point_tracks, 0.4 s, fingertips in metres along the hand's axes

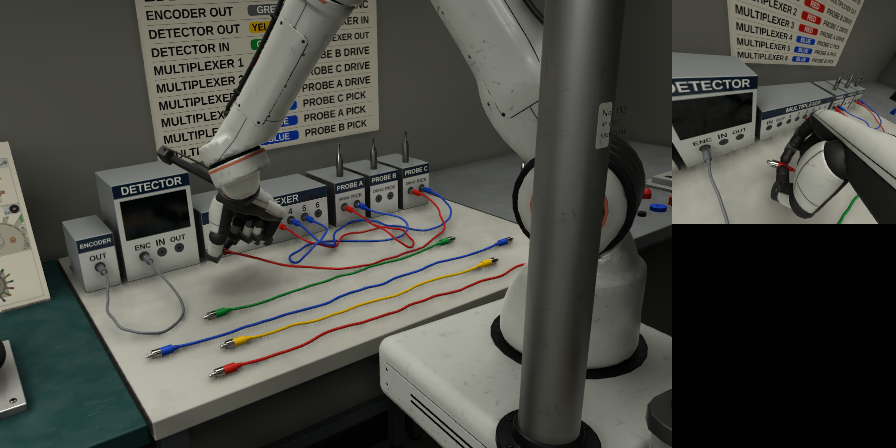R -206 55 1130, -32 82 47, 31 -38 87, 0, tips 25 51 154, 26 77 157, 10 62 90, -14 59 80, -31 59 72. Base. Camera 482, -4 -94 -34
0: (238.4, 198.0, 1.074)
1: (219.3, 255.7, 1.121)
2: (224.4, 251.1, 1.139)
3 thumb: (0.025, 0.051, 0.154)
4 index: (0.026, 0.077, 0.157)
5 middle: (0.010, 0.062, 0.090)
6 ring: (-0.014, 0.059, 0.080)
7 little: (-0.031, 0.059, 0.072)
base: (0.000, 0.000, 0.000)

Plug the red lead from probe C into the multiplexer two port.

0: (244.9, 157.5, 1.065)
1: (233.8, 214.2, 1.130)
2: (241.0, 209.7, 1.145)
3 thumb: (0.026, 0.059, 0.151)
4 index: (0.028, 0.069, 0.152)
5 middle: (0.010, 0.064, 0.089)
6 ring: (-0.015, 0.060, 0.080)
7 little: (-0.030, 0.059, 0.072)
